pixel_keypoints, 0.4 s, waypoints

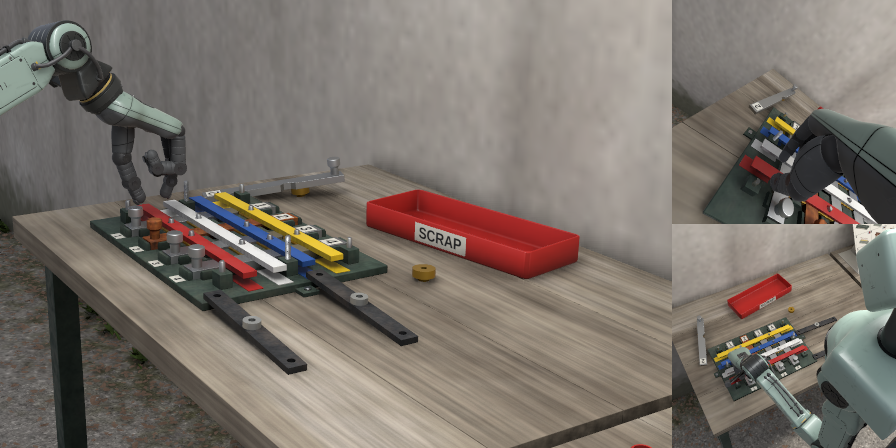R -277 -52 1656, 3 95 32, 86 -19 47, 11, tips 19 35 149, 21 77 150, 8 52 90, -13 48 80. Base. Camera 501, 1 -95 -30

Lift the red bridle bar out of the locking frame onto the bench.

R310344502306463502329457503t500502500i500499500m500500500r500500500 B500500500
